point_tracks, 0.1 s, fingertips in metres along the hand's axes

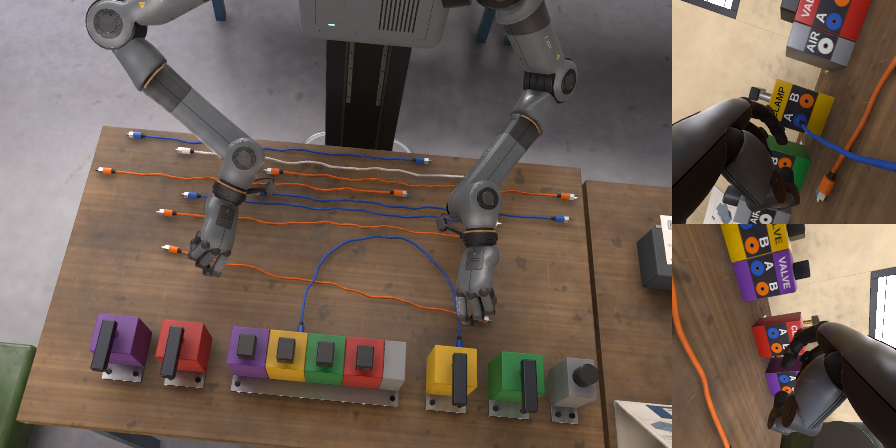R -267 68 1235, -64 54 54, 15 78 -61, 16, tips 17 24 107, 26 69 109, 6 44 75, -13 40 67. L 280 177 1219, 34 85 40, 44 -53 73, 15, tips 17 -24 108, 26 -68 109, 6 -44 75, -13 -40 66. Base. Camera 1234, 2 -43 -90
0: (232.5, 224.3, 1.170)
1: (198.2, 250.1, 1.246)
2: (198.5, 265.1, 1.224)
3 thumb: (0.017, 0.024, 0.107)
4 index: (0.026, 0.069, 0.109)
5 middle: (0.006, 0.044, 0.075)
6 ring: (-0.013, 0.040, 0.067)
10: (463.7, 263.4, 1.171)
11: (482.4, 308.9, 1.232)
12: (477.5, 320.4, 1.206)
13 thumb: (0.017, -0.024, 0.108)
14 index: (0.026, -0.068, 0.109)
15 middle: (0.006, -0.044, 0.075)
16 ring: (-0.013, -0.040, 0.066)
base: (0.000, 0.000, 0.000)

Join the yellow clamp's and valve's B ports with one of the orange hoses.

0: (217.7, 225.7, 1.180)
1: (184.8, 242.4, 1.263)
2: (180.6, 257.2, 1.241)
4 index: (0.026, 0.068, 0.109)
6 ring: (-0.013, 0.040, 0.066)
10: (457.5, 271.0, 1.170)
11: (482.3, 306.9, 1.241)
12: (479.9, 320.6, 1.217)
14 index: (0.025, -0.068, 0.110)
15 middle: (0.006, -0.044, 0.074)
16 ring: (-0.013, -0.041, 0.066)
